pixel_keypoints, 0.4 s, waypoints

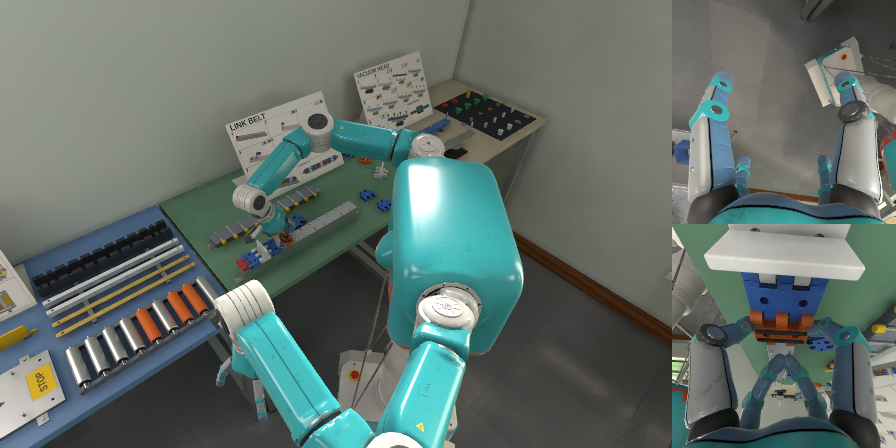R -156 27 1209, 34 43 83, -4 -88 47, 39, tips 0 -47 123, 40 0 123, 0 6 114, -5 0 114. L -138 278 714, -2 72 70, -17 -69 70, 126, tips 0 73 123, 73 0 123, 0 -73 123, -73 0 123. Base. Camera 951, 2 -72 -70

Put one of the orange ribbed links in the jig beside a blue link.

R431487504449523506450504501t500505499i493499498m500499499r501500499 L417673500424670500426785500 B500500500
